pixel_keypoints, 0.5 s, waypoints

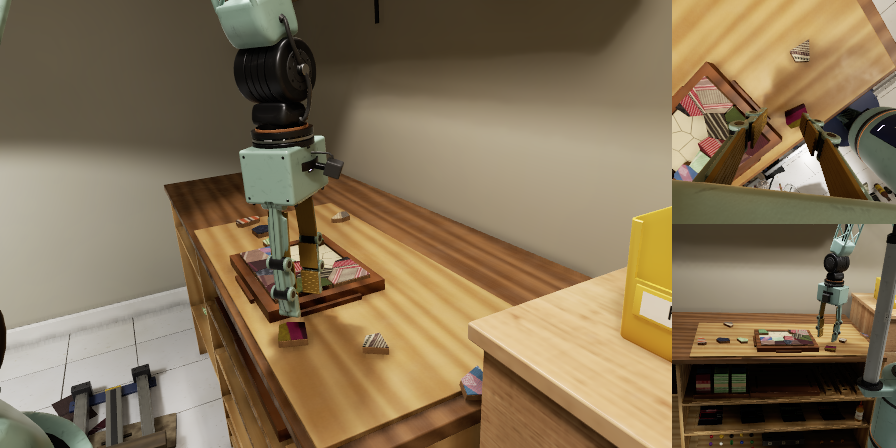R -58 107 760, 8 94 34, -40 34 -85, 66. Base. Camera 1230, -7 -94 -33

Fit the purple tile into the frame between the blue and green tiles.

R444518478452605485451645472
